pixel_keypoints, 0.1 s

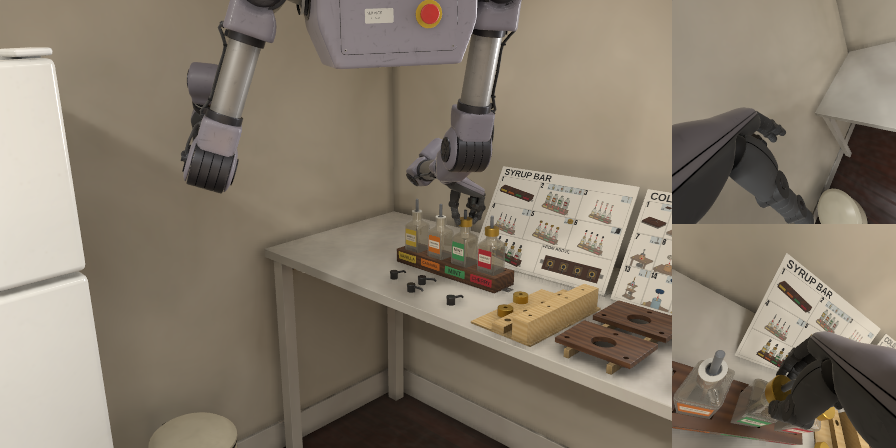R 360 -13 1844, 3 96 29, 90 -15 40, 30, tips 14 23 124, 22 67 125, 5 68 125, -12 43 56, -28 40 51. L -296 -171 1664, 3 96 29, 18 28 -94, 96, tips 15 12 123, 26 -105 124, 5 -106 125, -16 -106 122, -40 -102 103. Base. Camera 703, -4 -96 -29

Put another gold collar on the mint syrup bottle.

R629429501621492506634492495t504521495i499489497m500491497r500500500l500499500 L378325500382403500382391500t500500500 B500500500
